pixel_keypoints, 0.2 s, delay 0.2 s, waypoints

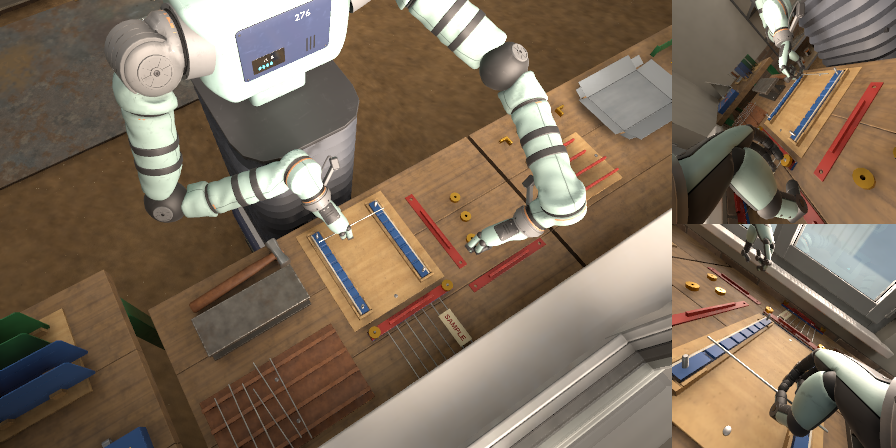R 18 15 1053, 19 31 93, 52 77 -37, 0, tips 15 33 90, 16 43 92, 5 38 53. L 321 50 975, 0 43 90, 94 -30 14, 19, tips 14 -17 91, 14 -61 92, 5 -36 62. Base. Camera 1001, 0 -43 -90

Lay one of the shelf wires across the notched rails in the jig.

R497489519505508517509518517t503518487i504483486m500500501 L664498499652530499638536500t500501500i500500500m500500500 B500500500
